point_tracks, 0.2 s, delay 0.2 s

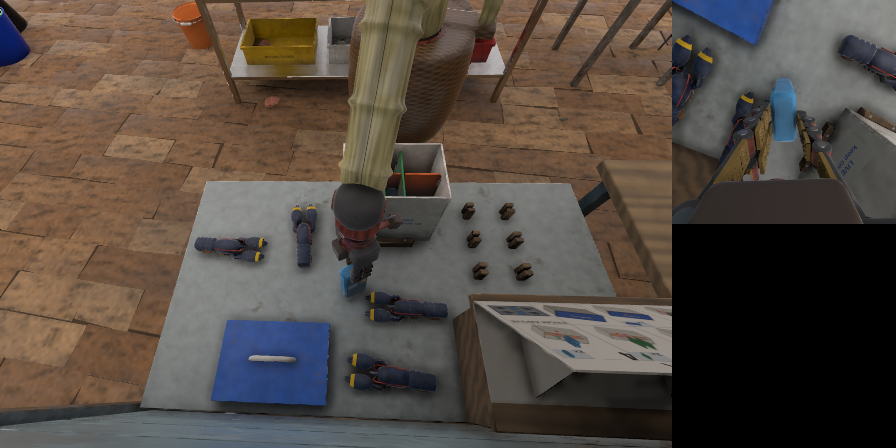R 45 102 713, 3 48 88, -45 -78 44, 32. Base. Camera 821, -4 -48 -88
0: (355.4, 245.5, 0.608)
1: (359.5, 275.8, 0.702)
2: (349.0, 257.4, 0.725)
base: (0.000, 0.000, 0.000)

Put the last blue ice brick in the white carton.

0: (361.2, 211.3, 0.530)
1: (365.3, 248.5, 0.626)
2: (352.8, 233.1, 0.644)
